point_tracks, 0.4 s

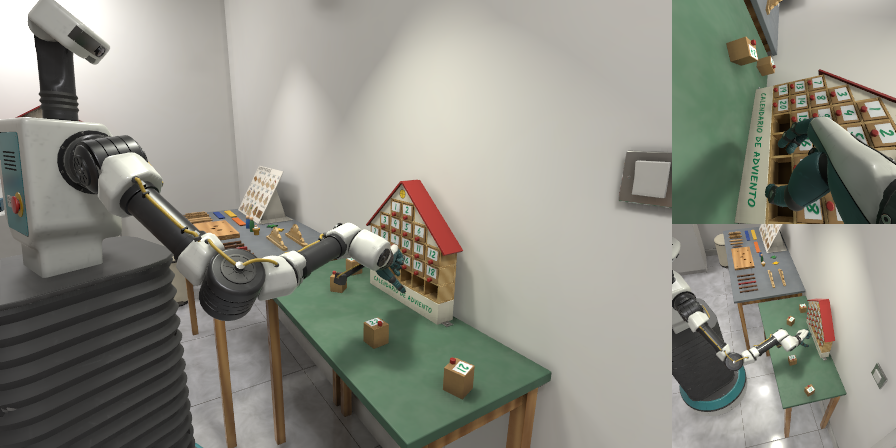R 166 153 998, 60 68 43, -15 -44 89, 53, tips 15 13 124, 24 80 125, 6 80 125, -10 40 66, -21 39 59. Base. Camera 506, -2 -97 -24
0: (372.0, 251.2, 0.946)
1: (400.8, 288.0, 0.966)
2: (392.9, 272.4, 1.030)
3: (0.015, 0.013, 0.124)
4: (0.024, 0.080, 0.125)
5: (0.006, 0.080, 0.125)
6: (-0.010, 0.040, 0.066)
7: (-0.021, 0.039, 0.059)
base: (0.000, 0.000, 0.000)

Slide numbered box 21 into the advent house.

0: (400.0, 253.8, 0.866)
1: (411.1, 304.6, 0.880)
2: (411.7, 286.3, 0.943)
3: (0.015, 0.012, 0.124)
6: (-0.010, 0.041, 0.066)
